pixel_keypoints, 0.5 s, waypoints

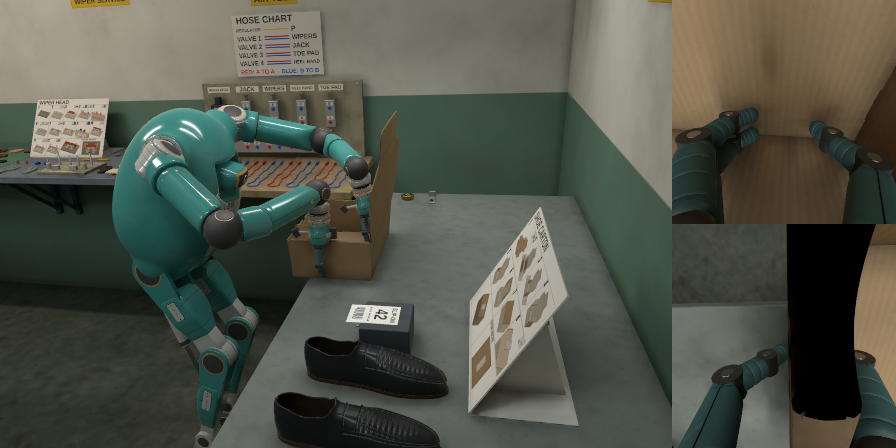R -35 134 1586, 7 94 34, 21 -34 92, 5, tips 0 -2 143, 12 20 146, -12 19 147. L 122 45 1784, 25 92 30, 22 -36 91, 53, tips 0 36 145, 12 -34 147, -12 -34 147. Base. Camera 735, -6 -93 -37

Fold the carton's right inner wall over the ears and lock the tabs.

R485511506487573503488569498t500506497i500490497m500489497 L530468500541513502537527497t500501500i500500500m500500500
